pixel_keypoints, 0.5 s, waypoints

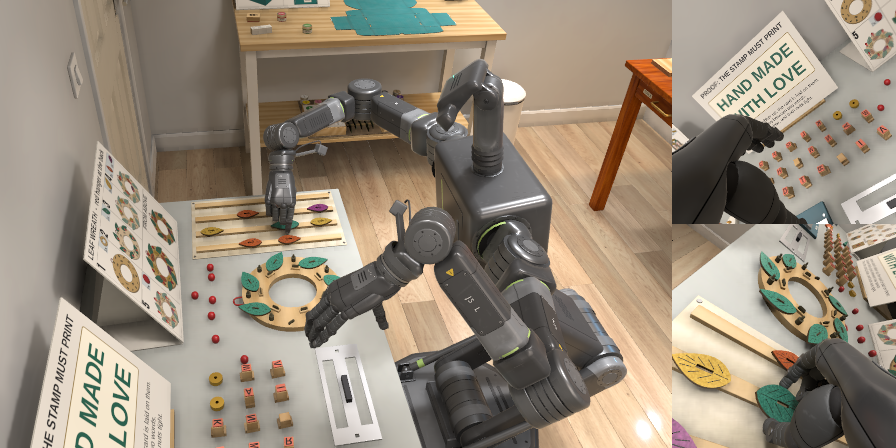R -125 -3 1705, -4 80 60, 6 60 -80, 21, tips 15 21 124, 15 72 126, 6 43 74, -10 40 66, -21 40 59. L 20 166 1065, -6 78 62, 98 -6 17, 96, tips 15 12 123, 21 -106 124, 4 -106 125, -13 -107 122, -28 -104 102. Base. Camera 1898, 3 -78 -62

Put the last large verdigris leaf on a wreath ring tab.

R451432494451486491451495498t500505499i500495499m500500495r500501496l500500497 L517570500546647500476656500 B500500500
